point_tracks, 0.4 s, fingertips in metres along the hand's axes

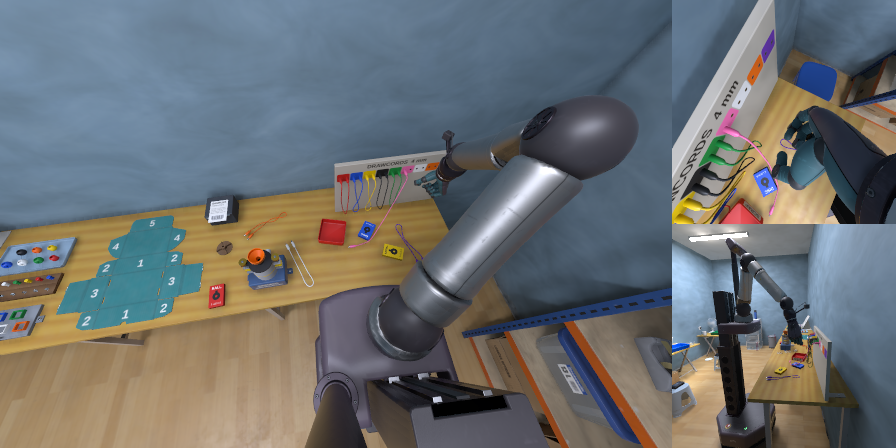R 312 -140 843, -60 21 78, 80 13 58, 10, tips 17 29 106, 17 65 108, 7 44 74, -10 40 66, -21 39 60. Base. Camera 902, 0 -51 -86
0: (449.5, 173.7, 0.750)
1: (415.4, 184.8, 0.834)
2: (420.2, 186.7, 0.852)
3 thumb: (0.017, 0.029, 0.106)
4 index: (0.017, 0.065, 0.108)
5 middle: (0.007, 0.044, 0.074)
6 ring: (-0.010, 0.040, 0.066)
7 little: (-0.021, 0.039, 0.060)
base: (0.000, 0.000, 0.000)

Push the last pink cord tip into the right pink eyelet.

0: (454.5, 179.3, 0.732)
1: (419.3, 189.8, 0.817)
2: (424.2, 191.9, 0.834)
5 middle: (0.007, 0.044, 0.075)
6 ring: (-0.010, 0.041, 0.066)
7 little: (-0.021, 0.039, 0.059)
